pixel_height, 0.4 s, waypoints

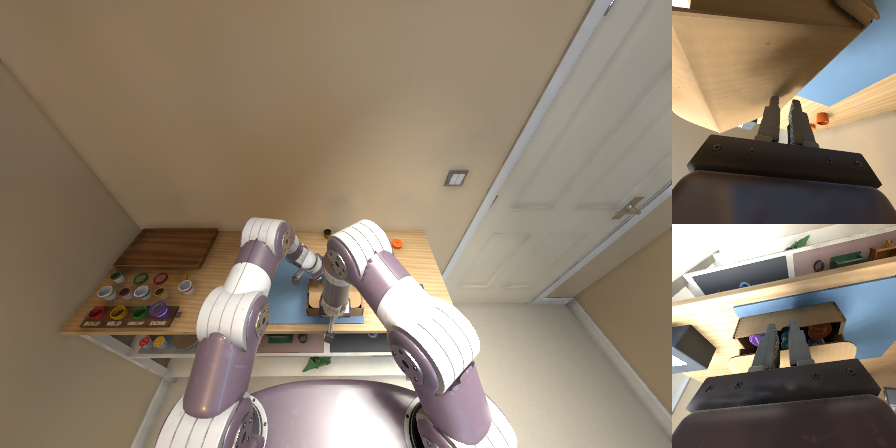R -3 779 367, 0 96 27, -100 0 -1, 18. L -11 780 514, 53 84 14, -26 0 96, 16. Base. Camera 907, 0 69 73, 100 0 0

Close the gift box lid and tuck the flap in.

R334311111500499500500 L332277126500499500501 B500500500
